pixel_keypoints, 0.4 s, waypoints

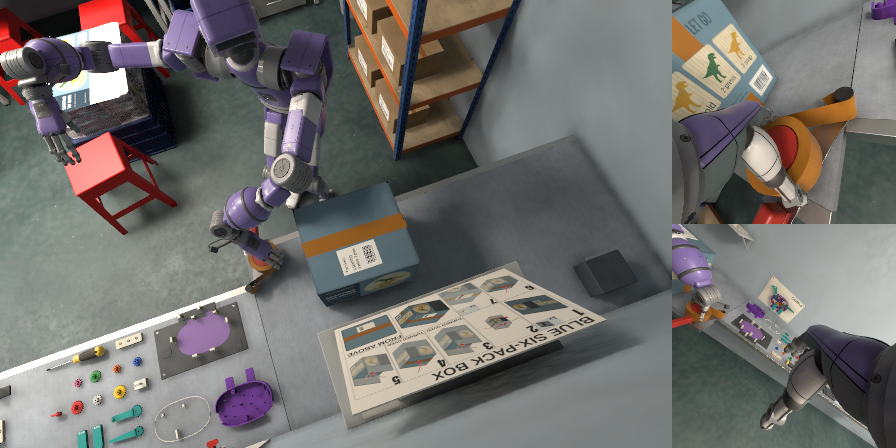R -741 -227 1075, 2 50 87, 30 82 -48, 96, tips 15 -12 123, 21 104 125, 4 107 125, -13 106 122. L -253 121 1326, 7 34 94, -89 -41 22, 96, tips 16 13 121, 21 -108 122, 3 -104 125, -13 -103 121. Base. Camera 2097, -8 -34 -94

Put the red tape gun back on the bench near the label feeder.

R212333500t500500500i500502499m500500500r500499500 L417534494415539494440558496t498484503i499516504m501514501r500501500 B500500500
